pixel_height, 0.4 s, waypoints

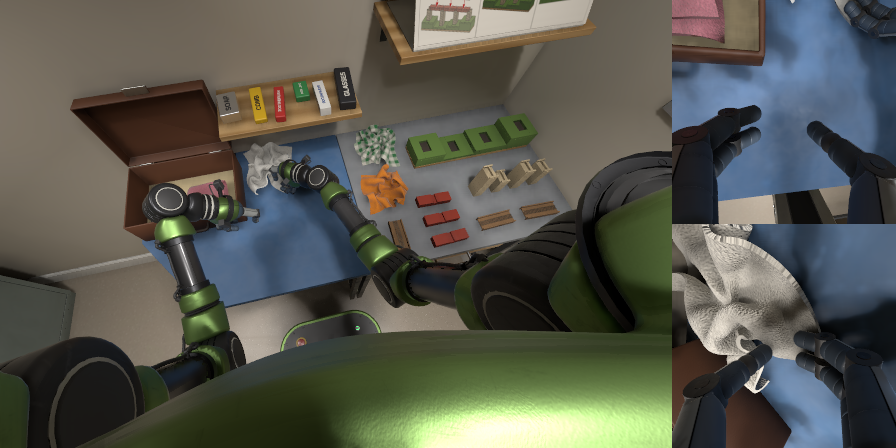R -190 812 524, -46 84 28, 72 54 -44, 21, tips 0 -20 145, 12 18 146, -12 18 146. L -263 722 332, 13 97 18, 97 -16 17, 44, tips 0 31 146, 12 -30 147, -12 -30 146. Base. Camera 839, 0 91 41, 100 0 0

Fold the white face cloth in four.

R286185026500499500504t500499500i500503501m500502500 L243221116t500499500i500500500m500501500 B500500500
